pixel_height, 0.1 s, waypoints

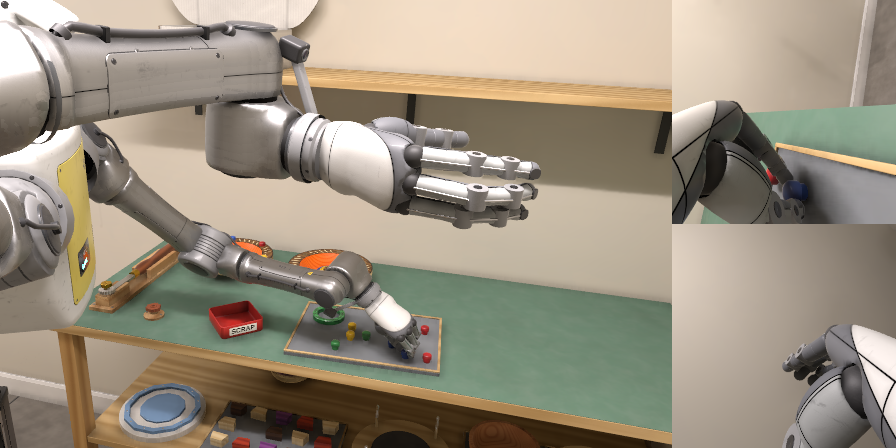R 140 113 505, 97 0 25, 25 13 -96, 104, tips 9 -10 133, 25 112 135, 7 113 135, -11 113 131. L 188 717 1131, 42 86 31, -65 4 76, 7, tips 16 -33 134, 17 -65 135, 7 -47 75, -11 -43 66. Base. Camera 749, 1 34 94, 100 -4 0

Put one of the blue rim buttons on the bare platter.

R485153636500500500500 L404349031500500500493t501488496i502512496m500500498r500500498 B500500500
